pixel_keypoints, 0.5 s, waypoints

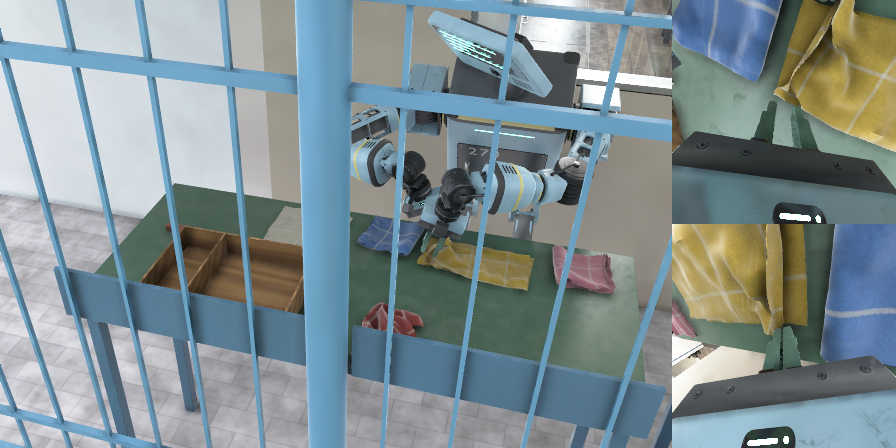R 285 18 1965, 44 80 40, -85 24 46, 1. L 245 65 1842, -24 75 62, 93 36 -7, 22. Base. Camera 1170, 0 -82 -58

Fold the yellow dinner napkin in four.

R584456500604507501599509499 L609480505606537506586527507
